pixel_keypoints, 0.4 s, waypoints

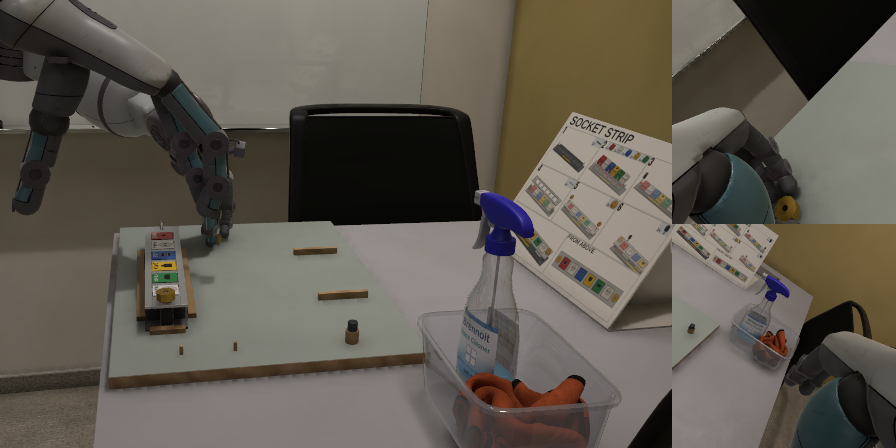R -181 -26 621, -5 95 31, 97 -3 24, 119, tips 21 -14 152, 30 130 154, 6 130 155. L -223 14 1370, -4 95 31, -11 30 -95, 27, tips 22 -34 153, 33 -81 155, 9 -82 154. Base. Camera 487, 5 -95 -31

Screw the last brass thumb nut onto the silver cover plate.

Rt500500500i500500500m500500500 L378416500376515504381505496t499496500i500508500m500507500 B500500500
